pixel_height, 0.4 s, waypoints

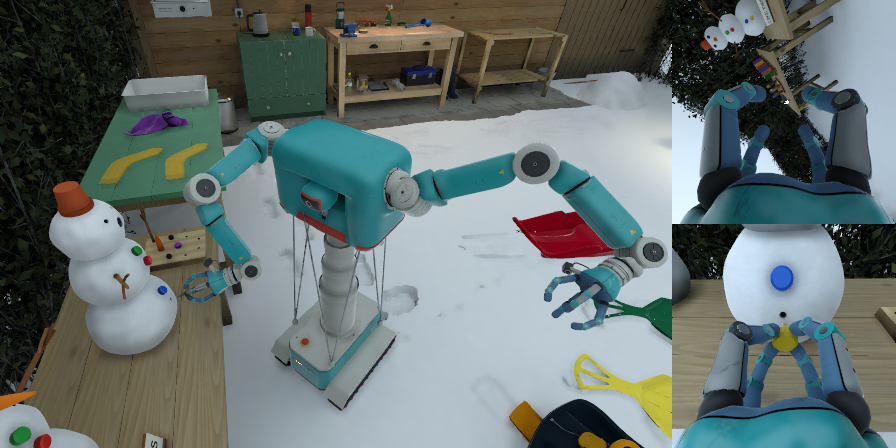R -462 893 765, -93 25 -29, -4 69 72, 20, tips 0 -15 122, 17 0 122, 0 18 122, -16 0 122. L 493 611 482, -82 42 -40, 22 86 45, 56, tips 0 34 123, 34 0 123, 0 -35 123, -35 0 123. Base. Camera 1028, 1 62 78, 100 -1 0

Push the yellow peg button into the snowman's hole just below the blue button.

R182293134500500500485t500527479i462500467m500462469r538500467 L562310416500500500501t500499500i500500500m500500500r499500500 B500500500
